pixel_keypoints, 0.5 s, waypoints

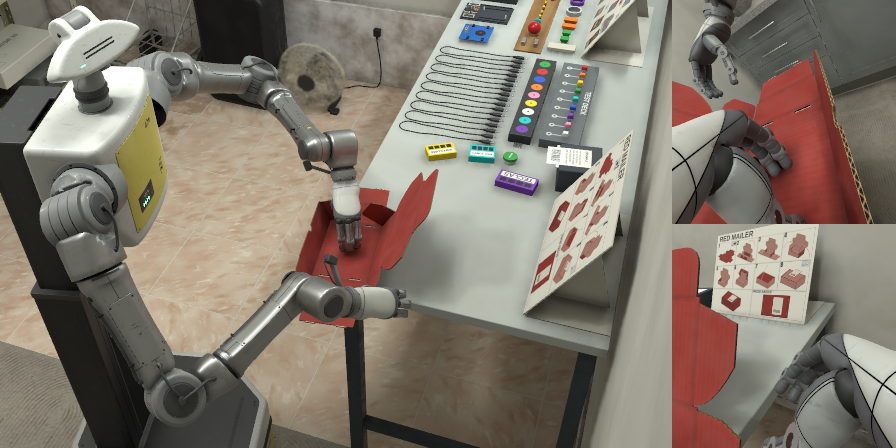R 105 167 1831, 12 12 99, 99 6 -13, 47, tips 13 19 135, 25 82 136, 6 82 135, -11 83 131. L 20 33 2060, 5 75 66, -14 -65 74, 49, tips 13 -18 134, 25 -84 136, 7 -84 135, -11 -84 131. Base. Camera 2240, -4 -74 -67

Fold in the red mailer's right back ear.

R555602523548597522573602521t500500500i500500500m500500500r500500500 L505468504505508505509537502t500501500i500498500m499501500r500499500
